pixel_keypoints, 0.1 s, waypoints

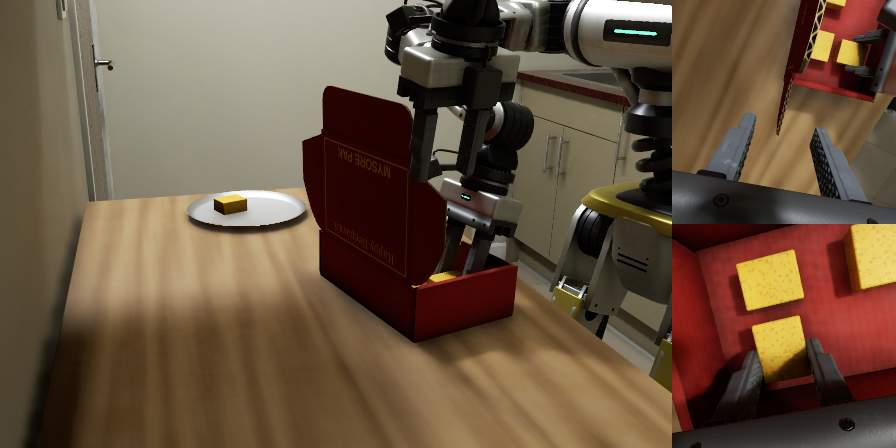R 160 69 941, -26 95 17, -49 -28 82, 40. L 112 -61 737, -9 88 46, 87 -15 47, 50. Base. Camera 405, 1 -95 -32

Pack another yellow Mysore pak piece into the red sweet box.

R644457503635599496601570509 L625242501631407501578418500 B500500500
